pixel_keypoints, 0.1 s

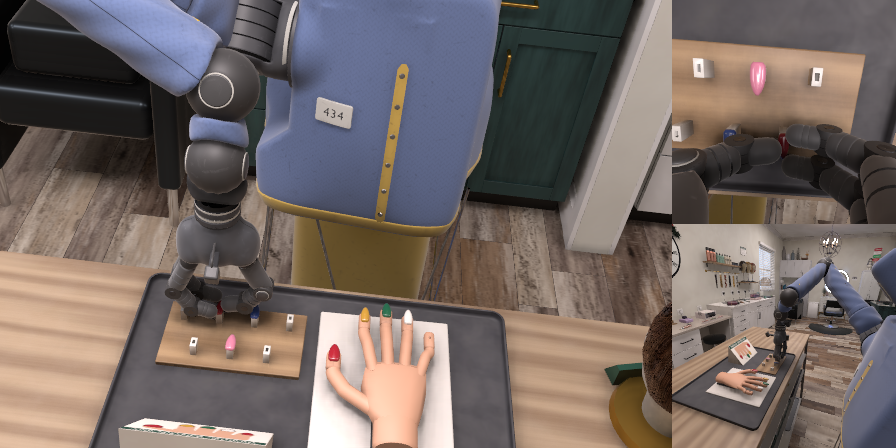R -168 121 1204, -8 75 66, -99 -10 0, 1, tips 0 -14 158, 15 11 161, -15 9 159. Base. Camera 936, 8 -74 -66

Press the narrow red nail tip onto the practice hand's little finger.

R382530498389621498377620498t500502500i500497499m500499500 B500500500
